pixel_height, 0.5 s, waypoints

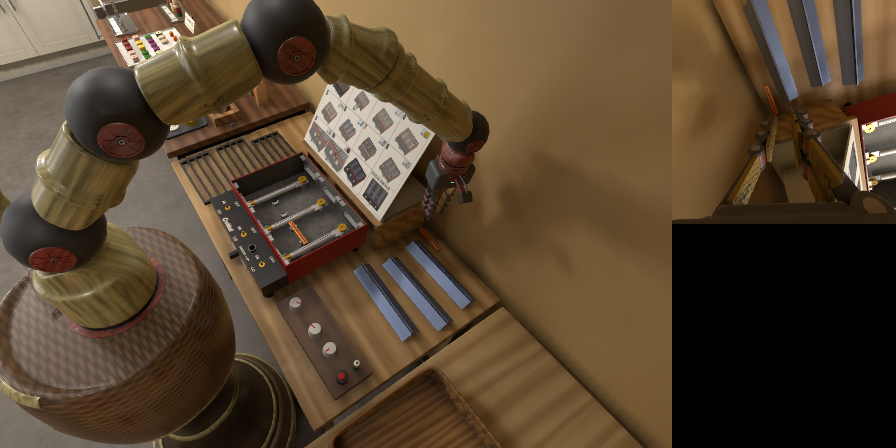R 253 735 638, 0 99 15, -97 4 -24, 20. Base. Camera 946, 0 78 62, 100 0 0

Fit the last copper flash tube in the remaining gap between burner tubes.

R437227083502474498500 B500500500
